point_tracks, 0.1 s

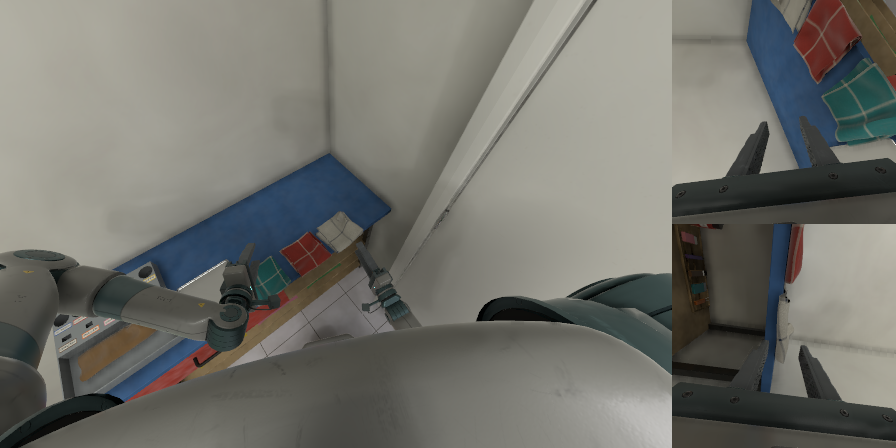R 89 95 898, -44 -76 47, 1 -53 -85, 50. L -248 94 710, -12 -44 89, 7 89 45, 51. Base. Head -12 58. Camera 1608, 0 -53 -85
0: (375.0, 275.8, 0.841)
1: (357.7, 252.1, 0.928)
2: (359.3, 244.0, 0.868)
10: (242.8, 280.8, 0.603)
11: (254.6, 264.2, 0.725)
12: (249.2, 244.4, 0.694)
base: (0.000, 0.000, 0.000)
head: (-0.210, 1.014)

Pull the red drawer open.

0: (373.5, 274.1, 0.844)
1: (356.4, 250.6, 0.931)
2: (358.0, 242.4, 0.871)
10: (242.7, 280.7, 0.603)
11: (254.6, 264.1, 0.725)
12: (249.1, 244.3, 0.694)
